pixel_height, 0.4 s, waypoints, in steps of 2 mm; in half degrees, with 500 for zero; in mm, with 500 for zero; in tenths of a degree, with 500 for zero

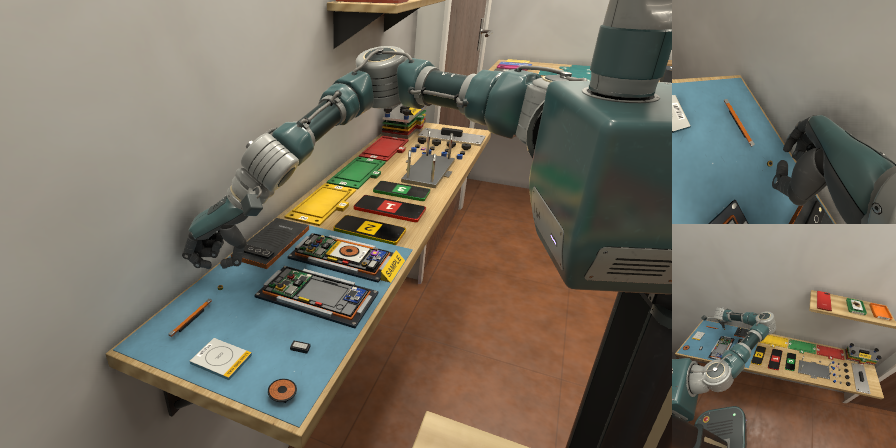R -211 480 715, 0 100 1, -100 0 -3, 6, tips 17 32 106, 18 62 107, 7 43 74, -10 41 66, -21 39 60. Base. Camera 1325, 0 48 88, 100 0 0

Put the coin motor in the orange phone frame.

R219291397500499501499t500500500i500499500m500500500l500500500 B500500500
